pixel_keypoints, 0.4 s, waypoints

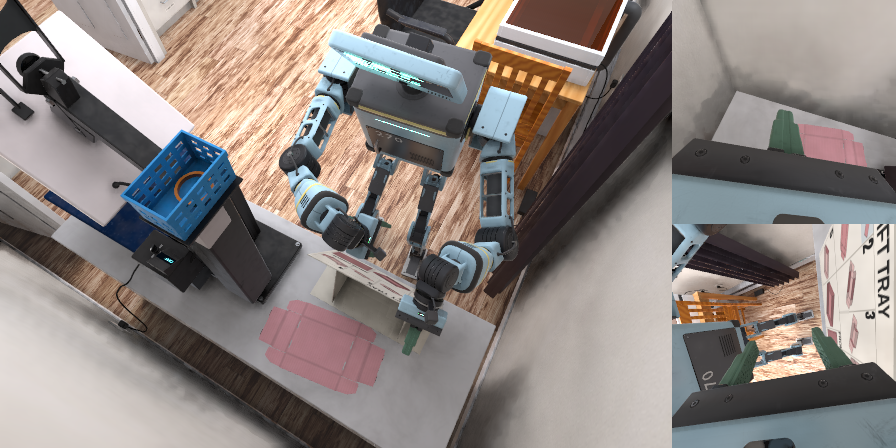R 127 44 1184, 56 11 82, -35 93 11, 75. L 174 304 1025, -30 92 26, -90 -36 23, 0. Base. Camera 2178, -6 -46 -88

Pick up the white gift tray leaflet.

R522515500550497501538544500 L587620501566681501574686501 B540538478
